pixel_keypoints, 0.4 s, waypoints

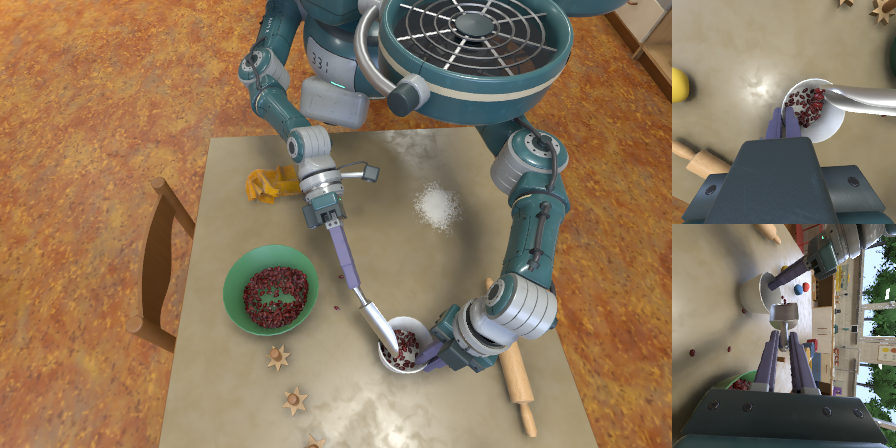R 27 88 566, 31 95 -7, -12 -3 -99, 14. L 145 222 578, -26 57 78, -74 -64 22, 4. Camera 1249, 0 -50 -86

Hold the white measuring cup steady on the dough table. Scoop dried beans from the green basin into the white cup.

R480460521514556518511559545 L629667500583697499593709501
